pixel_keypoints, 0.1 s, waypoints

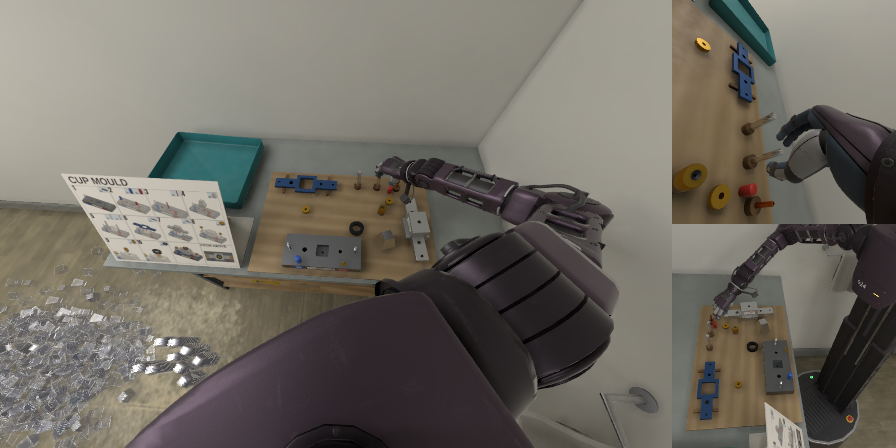R 164 -150 745, 2 17 99, -74 -66 13, 30, tips 12 18 104, 20 61 105, 5 60 106, -8 34 56, -18 33 50. Base. Head -28 62. Camera 722, 0 -47 -88

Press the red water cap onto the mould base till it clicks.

R563399584562439556549423569t500500500m500500499r500499499l500500499 B500501500 E504500
